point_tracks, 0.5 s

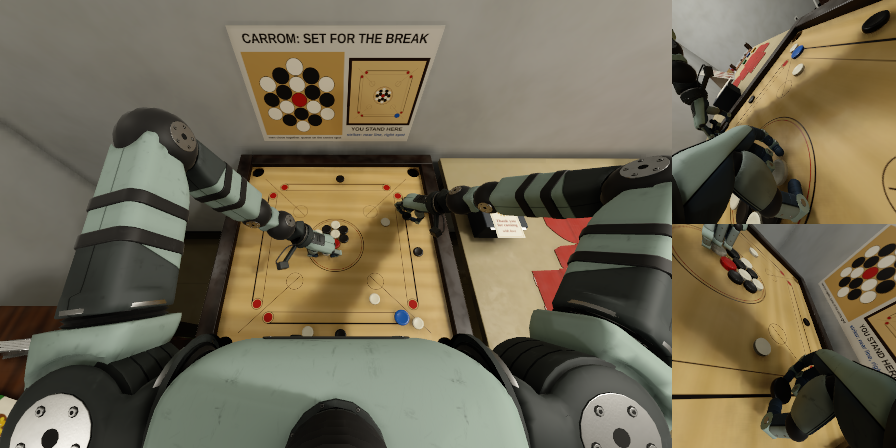R 224 -23 765, 0 47 88, -76 -58 31, 15, tips 14 20 90, 14 58 91, 6 36 58, -8 34 52. L -35 97 722, 0 47 88, -100 0 0, 22, tips 13 -15 91, 14 -62 91, 6 -36 55, -8 -35 49. Base. Head 0 62. Camera 683, 0 -47 -88
0: (416.7, 194.1, 0.659)
1: (410.1, 218.9, 0.759)
2: (400.8, 212.7, 0.770)
3: (0.014, 0.020, 0.090)
4: (0.014, 0.058, 0.091)
5: (0.006, 0.036, 0.058)
6: (-0.008, 0.034, 0.052)
10: (321.4, 238.7, 0.617)
11: (316.5, 255.2, 0.722)
12: (330.4, 255.2, 0.722)
13: (0.013, -0.015, 0.091)
14: (0.014, -0.062, 0.091)
15: (0.006, -0.036, 0.055)
16: (-0.008, -0.035, 0.049)
base: (0.000, 0.000, 0.000)
head: (-0.001, 1.082)

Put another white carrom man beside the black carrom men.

0: (398.9, 201.2, 0.640)
1: (393.0, 223.6, 0.744)
2: (386.8, 221.3, 0.748)
3: (0.014, 0.024, 0.089)
4: (0.014, 0.055, 0.090)
5: (0.006, 0.036, 0.055)
6: (-0.008, 0.034, 0.050)
10: (314.0, 239.4, 0.616)
11: (310.5, 255.8, 0.721)
12: (323.9, 255.8, 0.721)
13: (0.013, -0.017, 0.091)
14: (0.013, -0.062, 0.091)
15: (0.006, -0.036, 0.062)
16: (-0.008, -0.034, 0.055)
